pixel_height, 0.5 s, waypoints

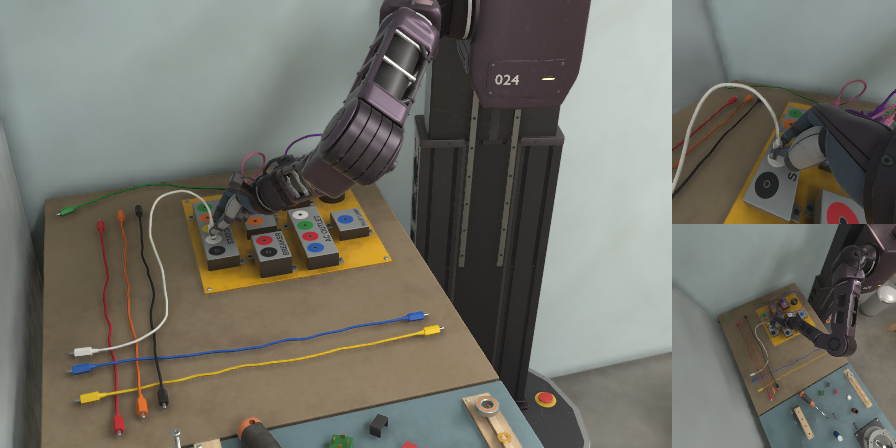R -214 783 1191, -61 78 -15, -26 -2 97, 0, tips 16 32 104, 13 49 106, 6 38 52, -8 36 47, -18 35 43. Base. Camera 829, -1 55 84, 100 1 0

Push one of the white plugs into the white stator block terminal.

R213231040499541499501t500532482i507465478m500499501r500499500l500500500 B500500500
